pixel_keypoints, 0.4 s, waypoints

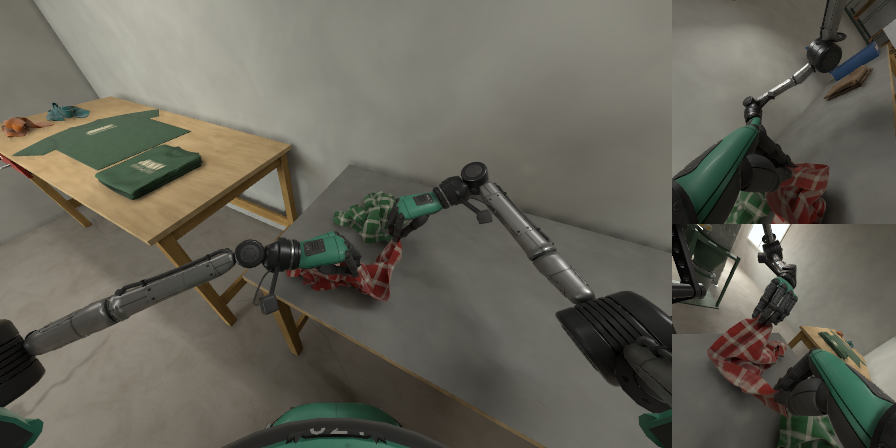R 163 32 597, -26 70 67, -96 -13 -23, 0, tips 16 43 125, 22 51 126, 5 49 126, -12 47 122, -28 49 109. L 38 105 499, 55 50 67, -80 53 27, 0, tips 13 -44 124, 21 -48 125, 4 -49 126, -12 -47 122, -28 -49 110. Base. Head 0 42. Camera 577, 0 -70 -71

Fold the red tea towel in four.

R586456490565509492558506492t504539477i497476488m500488493r500500500l500501500 L487535465510570487520560491t508462478i497520489m502513492r500500500l500500500 B500500500 E499500
